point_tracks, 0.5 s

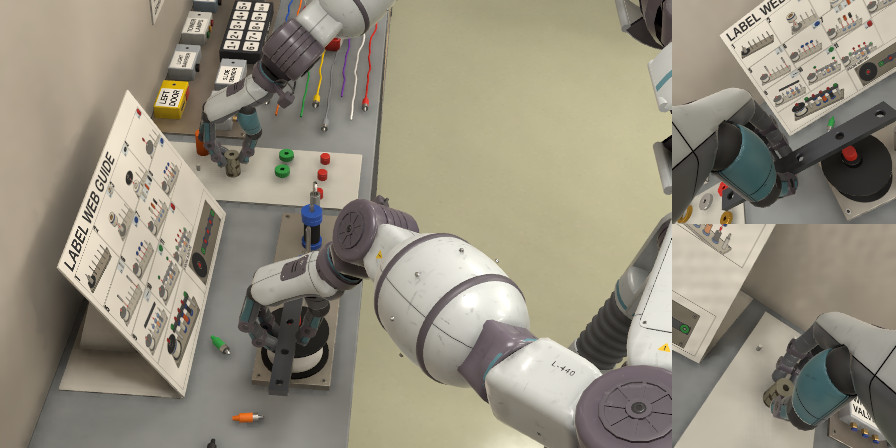R -194 -130 1899, -1 75 67, -100 -7 6, 17, tips 21 38 153, 34 76 155, 9 75 154. L -69 153 1434, -2 73 69, 100 8 -5, 20, tips 21 -37 153, 29 -78 155, 6 -78 154. Base. Camera 2088, 2 -74 -67
0: (227.6, 100.2, 1.819)
1: (241.1, 154.0, 1.898)
2: (221.4, 152.7, 1.900)
3: (0.021, 0.038, 0.153)
4: (0.034, 0.076, 0.155)
5: (0.009, 0.075, 0.154)
10: (285.2, 272.4, 1.351)
11: (300.3, 332.8, 1.433)
12: (271.9, 330.3, 1.435)
13: (0.021, -0.037, 0.153)
14: (0.029, -0.078, 0.155)
15: (0.006, -0.078, 0.154)
base: (0.000, 0.000, 0.000)

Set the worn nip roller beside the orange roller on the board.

0: (227.6, 100.4, 1.821)
1: (236.7, 154.1, 1.900)
2: (224.9, 153.3, 1.901)
3: (0.024, 0.060, 0.146)
4: (0.031, 0.061, 0.150)
5: (0.009, 0.067, 0.151)
10: (285.4, 272.2, 1.351)
11: (295.2, 332.0, 1.432)
12: (277.2, 330.4, 1.434)
13: (0.023, -0.057, 0.146)
14: (0.029, -0.063, 0.150)
15: (0.006, -0.071, 0.152)
